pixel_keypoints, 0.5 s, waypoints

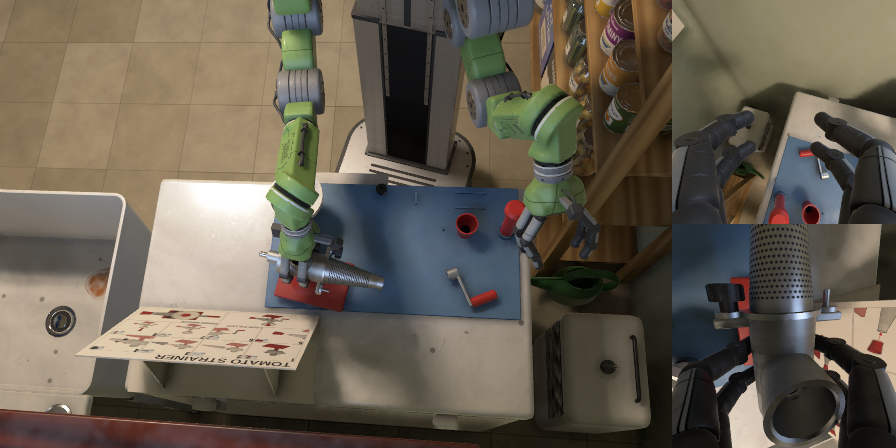R -70 86 1353, 3 54 84, -27 81 -52, 51, tips 18 -34 147, 18 33 147, -18 33 146, -18 -33 147. L 379 47 1102, 21 84 49, -97 23 3, 62, tips 19 39 146, 18 -39 146, -18 -39 146, -18 39 146. Base. Camera 1424, -10 -34 -94

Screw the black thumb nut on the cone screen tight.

R458501495468530492463565497t500520494i500472491m500472492r500529491 L715447500697546500740531500t500500500i500500500m500500500r500501500 B500500500
